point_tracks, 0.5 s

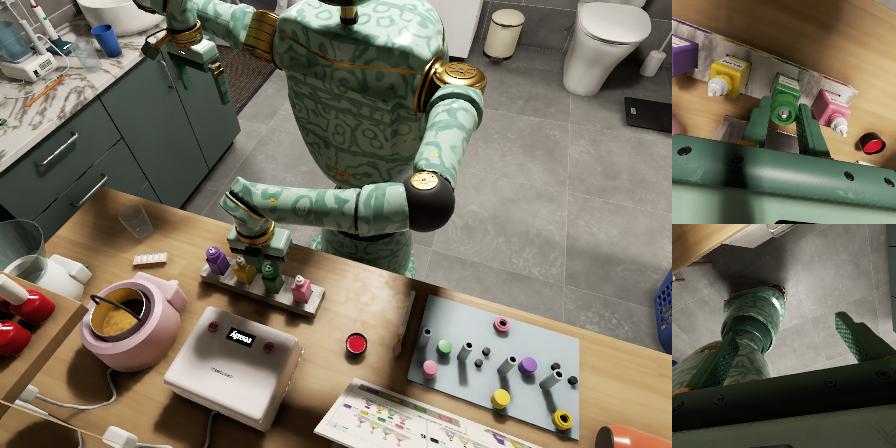R -304 -310 918, 4 61 79, -84 -41 36, 110. L -141 93 825, 4 62 79, 97 17 -18, 29. Base. Camera 805, -4 -61 -79
0: (187.4, 39.7, 0.823)
1: (225.3, 98.3, 0.895)
2: (185.2, 82.4, 0.941)
10: (256.8, 233.3, 0.731)
11: (278.9, 269.6, 0.821)
12: (257.0, 265.3, 0.830)
base: (0.000, 0.000, 0.000)

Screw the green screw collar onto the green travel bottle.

0: (187.5, 39.7, 0.823)
1: (225.4, 98.2, 0.894)
2: (185.2, 82.3, 0.941)
10: (256.9, 233.7, 0.734)
11: (268.4, 272.1, 0.821)
12: (267.9, 264.1, 0.834)
